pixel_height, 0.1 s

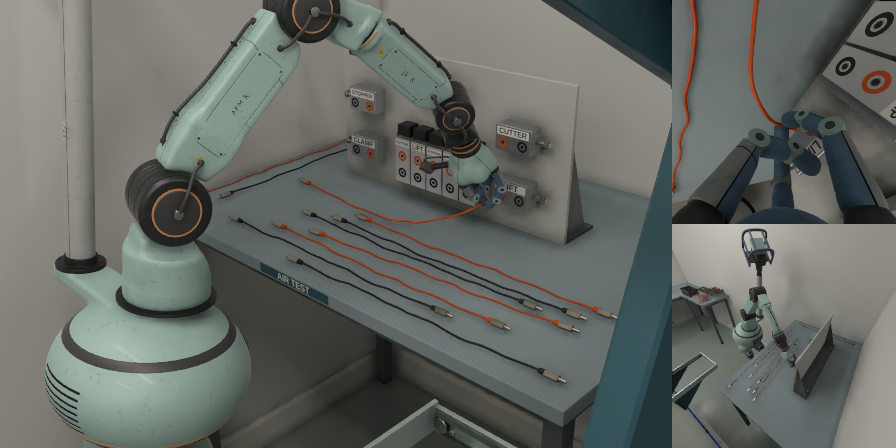R 273 692 1539, 33 90 30, 65 -44 62, 13, tips 0 28 100, 8 1 143, -8 1 143. Base. Camera 778, -2 43 90, 100 4 0

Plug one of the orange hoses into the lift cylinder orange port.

R485200087500500500499t500500501i486495491m514495491 B500500500
